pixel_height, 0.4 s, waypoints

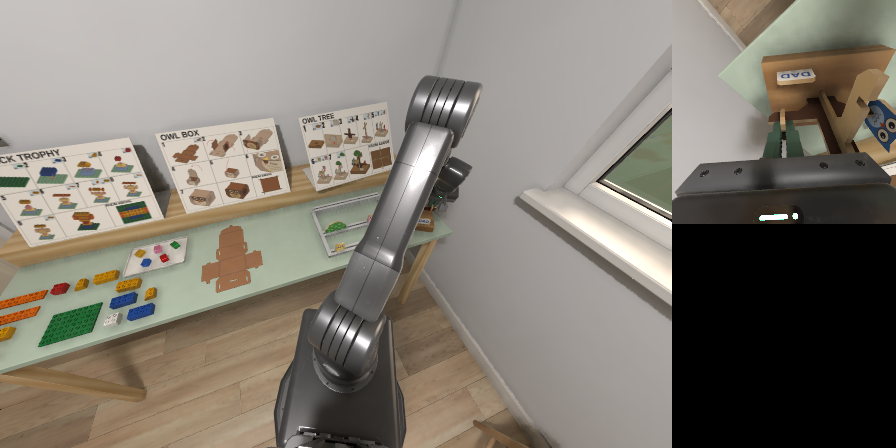R 391 614 682, 7 93 37, -98 0 19, 6. Base. Camera 711, 0 73 68, 100 0 0

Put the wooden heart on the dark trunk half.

R431203096500500500524 B500500500
